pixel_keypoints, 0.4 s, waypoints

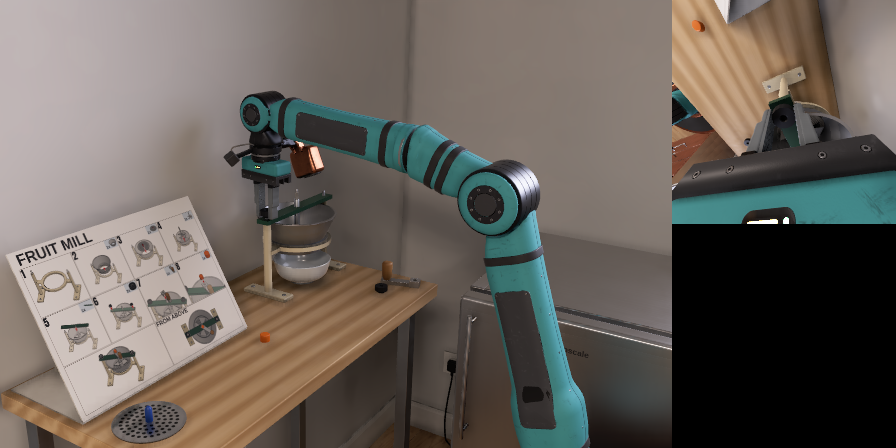R -154 -27 1637, -1 95 31, -75 -21 63, 28. Camera 689, 1 -95 -31

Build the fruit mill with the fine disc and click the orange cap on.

R429402500428484498432476502
